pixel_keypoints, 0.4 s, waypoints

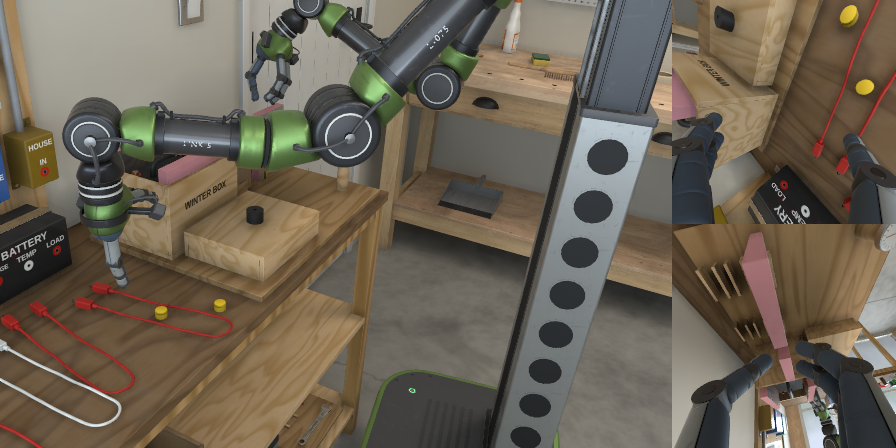R -167 -297 1439, -23 97 -3, 86 19 -47, 24, tips 0 -21 146, 12 21 147, -12 20 146. L -332 22 1028, 3 38 92, -14 92 -37, 126, tips 0 75 145, 12 -74 147, -12 -74 147. Base. Camera 642, 7 -88 -47

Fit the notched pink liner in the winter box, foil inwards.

R450233522426302515441306521t500500500i500500500m500500500 L272475500 B500500500
